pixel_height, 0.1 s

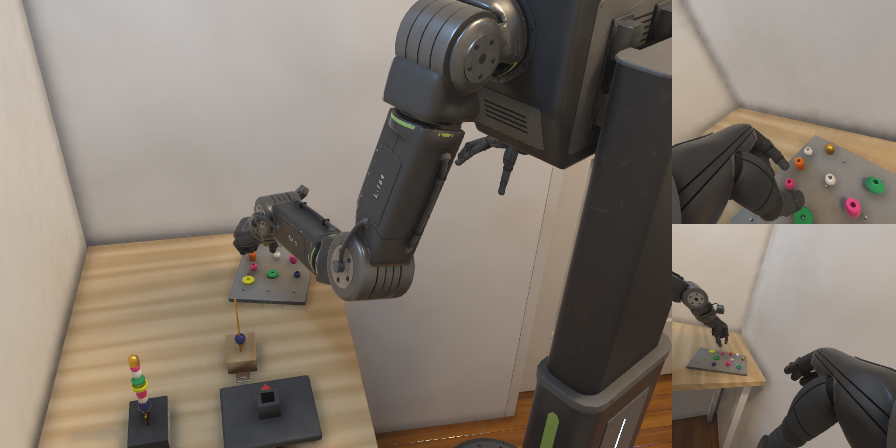R 273 676 1149, -49 86 -14, -76 -34 55, 81, tips 13 -10 103, 18 89 104, 3 90 105, -11 90 102, -24 88 86. L -150 806 1100, 19 91 36, 89 -1 -45, 16, tips 13 -20 104, 13 -59 105, 5 -36 62, -8 -34 56, -18 -33 50. Base. Camera 882, 0 57 82, 100 1 0

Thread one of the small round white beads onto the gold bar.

R480174206500500500500t500500500 L268246052500497500501t500500500i500500500m500500500r500500500l500500500 B500500500
